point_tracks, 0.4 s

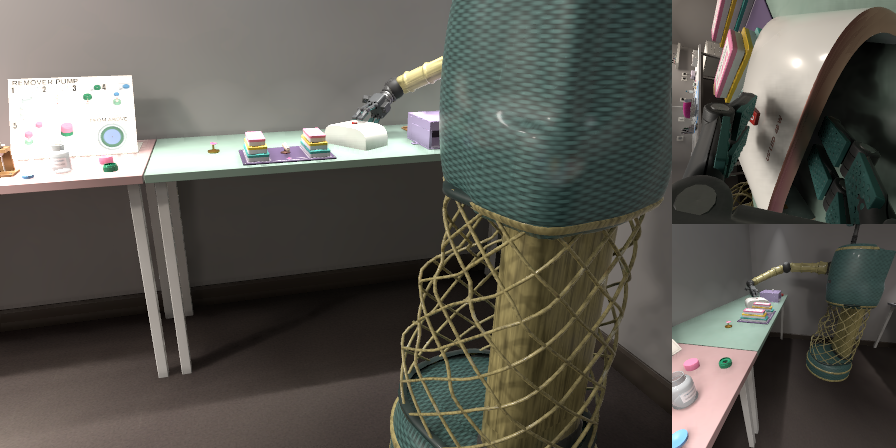R 102 -387 2012, -59 71 -40, 37 67 65, 62. Base. Camera 1233, -1 -93 -36
0: (378.4, 104.2, 2.060)
1: (357.8, 114.9, 1.986)
2: (364.8, 131.5, 2.039)
base: (0.000, 0.000, 0.000)

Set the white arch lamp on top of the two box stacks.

0: (378.5, 104.1, 2.060)
1: (359.7, 119.0, 1.999)
2: (363.1, 127.3, 2.025)
